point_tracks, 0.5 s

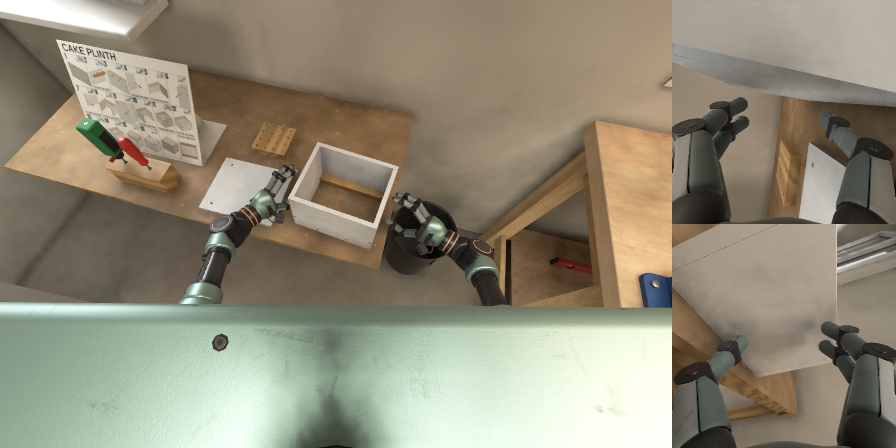R 162 -36 778, -82 -51 28, 12 -62 -78, 80, tips 0 -49 146, 12 48 146, -12 48 146. L -120 -119 816, 67 -60 43, 3 61 80, 79, tips 0 49 146, 12 -48 147, -12 -48 147. Base. Camera 774, 0 -42 -91
0: (432.4, 232.4, 0.744)
1: (388.3, 221.3, 0.817)
2: (398.3, 197.9, 0.739)
3: (0.000, -0.049, 0.146)
4: (0.012, 0.048, 0.146)
5: (-0.012, 0.048, 0.146)
10: (261.7, 205.9, 0.764)
11: (296.2, 194.0, 0.855)
12: (291.2, 169.4, 0.776)
13: (0.000, 0.049, 0.146)
14: (0.012, -0.048, 0.147)
15: (-0.012, -0.048, 0.147)
base: (0.000, 0.000, 0.000)

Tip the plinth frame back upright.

0: (427.1, 230.7, 0.746)
1: (383.6, 219.8, 0.819)
2: (393.1, 196.3, 0.741)
4: (0.012, 0.048, 0.147)
10: (266.6, 207.9, 0.761)
11: (300.7, 195.7, 0.853)
12: (296.1, 171.2, 0.774)
